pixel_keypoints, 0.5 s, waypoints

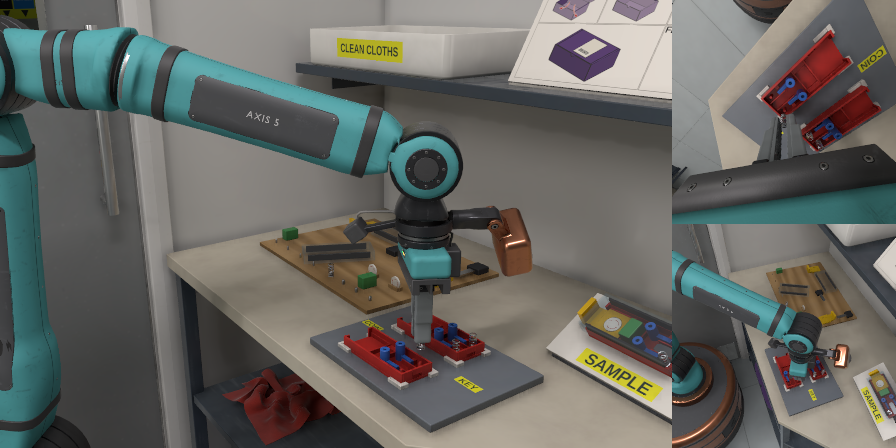R 110 137 889, 2 95 31, -7 -31 95, 9. Camera 482, -2 -95 -31

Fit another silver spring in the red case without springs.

R585532506585667508581654503
